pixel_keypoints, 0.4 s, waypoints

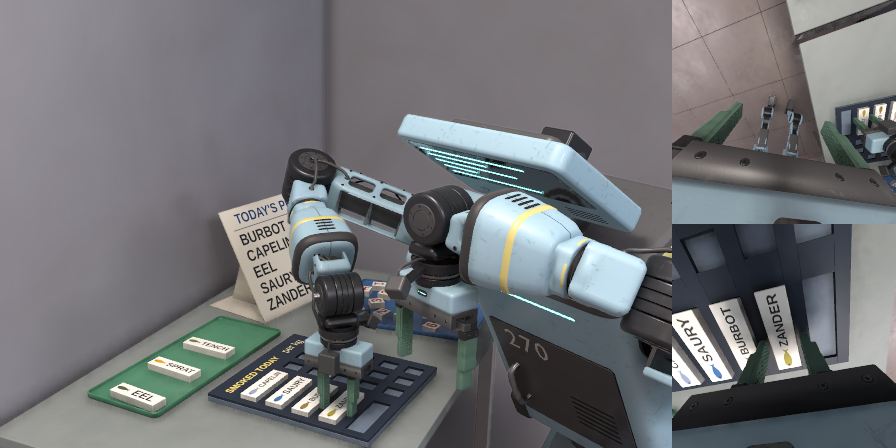R 4 317 1430, -1 96 28, 88 14 -46, 43. L 132 188 1104, 0 96 28, -57 -24 79, 110. Base. Camera 741, 0 -96 -28

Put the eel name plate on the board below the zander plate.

R502668499485755500518769498 L599581500 B500500500
